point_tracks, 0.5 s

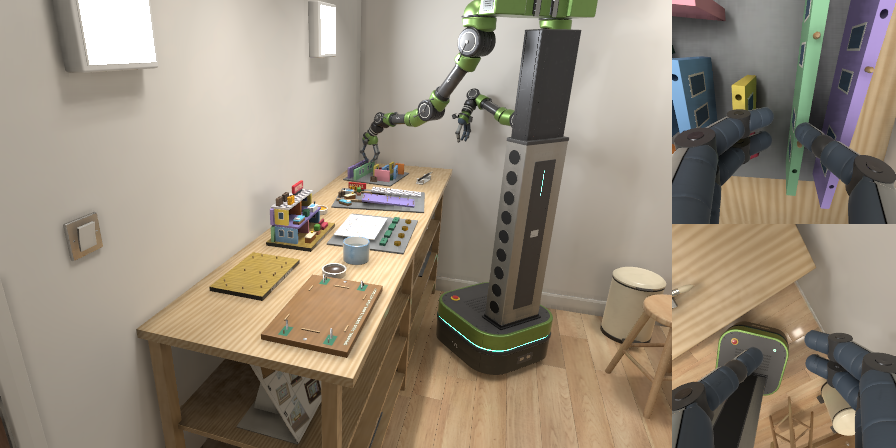R 709 -481 2659, -4 91 42, 71 -27 65, 36, tips 0 -27 146, 12 26 147, -12 26 147. L 190 -364 2654, 0 93 35, -89 -17 43, 19, tips 0 18 145, 12 -17 147, -12 -17 147. Base. Camera 1537, 0 -93 -35
0: (463.8, 116.6, 2.609)
1: (457.9, 138.6, 2.641)
2: (463.2, 137.1, 2.677)
3: (0.000, -0.027, 0.146)
4: (0.012, 0.026, 0.147)
5: (-0.012, 0.026, 0.147)
10: (369.3, 137.2, 2.611)
11: (365.6, 158.1, 2.662)
12: (371.8, 158.9, 2.645)
13: (0.000, 0.018, 0.145)
14: (0.012, -0.017, 0.147)
15: (-0.012, -0.017, 0.147)
base: (0.000, 0.000, 0.000)

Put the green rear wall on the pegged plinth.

0: (463.9, 116.6, 2.609)
1: (457.9, 138.6, 2.640)
2: (463.3, 137.1, 2.677)
10: (366.5, 136.1, 2.601)
11: (362.8, 157.1, 2.652)
12: (369.1, 157.9, 2.635)
14: (0.012, -0.017, 0.146)
15: (-0.012, -0.017, 0.146)
